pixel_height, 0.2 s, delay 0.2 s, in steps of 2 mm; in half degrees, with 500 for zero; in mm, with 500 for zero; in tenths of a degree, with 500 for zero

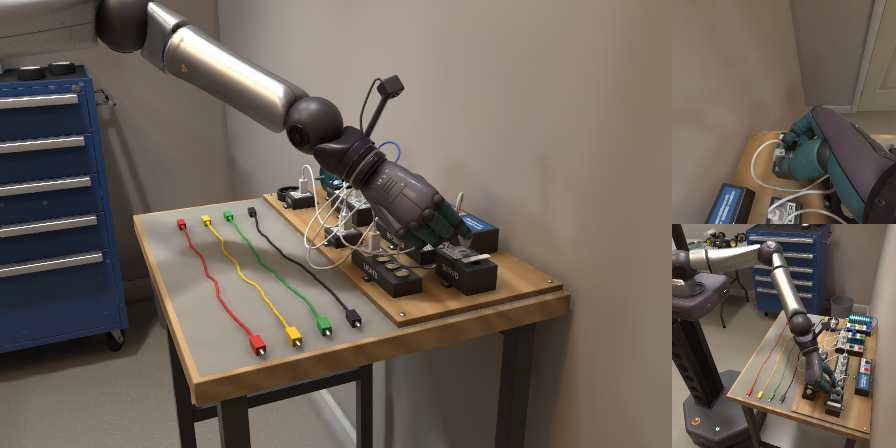R 158 293 774, 71 66 26, 30 6 -95, 0, tips 9 36 124, 17 55 125, 7 45 65, -10 42 58, -22 41 52. Base. Camera 1190, -1 34 94, 100 2 0

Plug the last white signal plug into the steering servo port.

R460227450494504515500t504506499i500495499m500499501r500499502l501499502 B500500500
